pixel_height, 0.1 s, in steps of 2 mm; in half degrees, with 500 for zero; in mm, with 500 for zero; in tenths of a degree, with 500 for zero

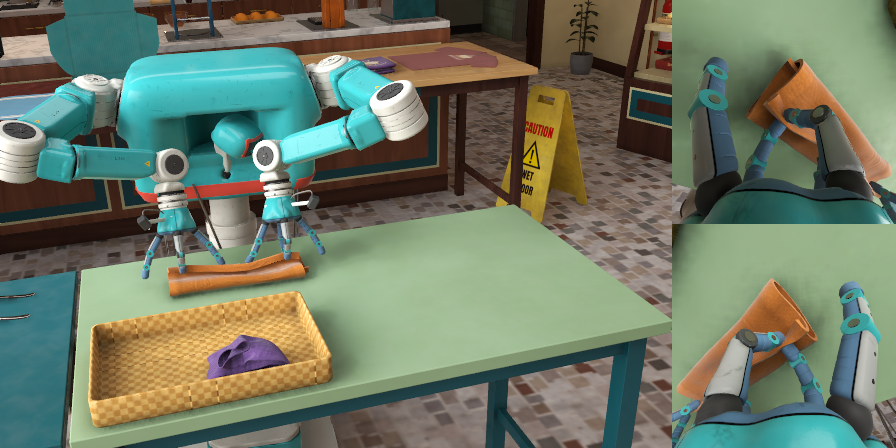R -346 692 1387, 10 93 -35, -24 36 90, 0, tips 0 -8 120, 75 0 122, 0 5 118, -80 0 120. L -133 695 1438, 9 93 -36, 22 -37 -90, 0, tips 0 8 120, 76 0 122, 0 -6 118, -81 0 120. Base. Camera 1487, -2 40 92, 100 4 0

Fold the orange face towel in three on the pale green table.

R181268396499500500499t500518486i500500499m500477481r503500501 L286255395500500500499t500481486m500523481r497500497 B500500500
